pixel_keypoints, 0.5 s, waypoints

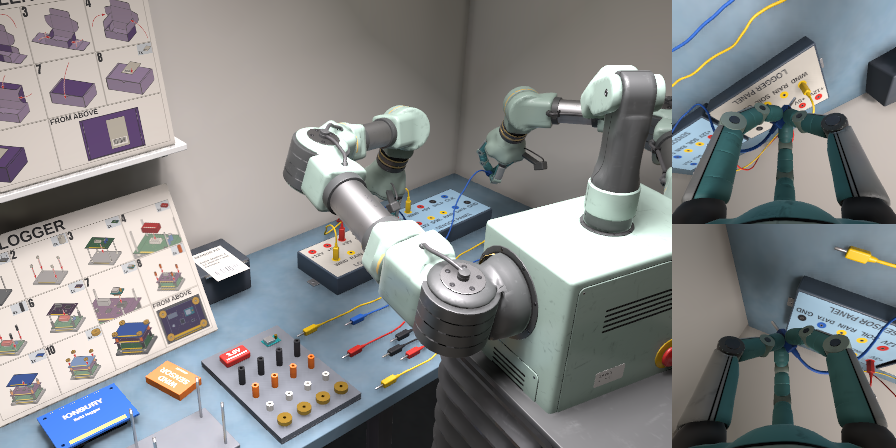R 367 -123 1786, -11 50 86, -93 26 -26, 5, tips 0 -8 142, 12 3 143, -11 2 143. L 66 -8 1576, -27 73 63, -76 25 -61, 5, tips 0 7 143, 11 -4 144, -12 -4 144. Base. Camera 910, 0 -87 -49

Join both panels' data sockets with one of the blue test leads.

R662373499639415497633409499t500501500i489499494m512498495 L555412517546466535550456531t500501500i483502491m516503492
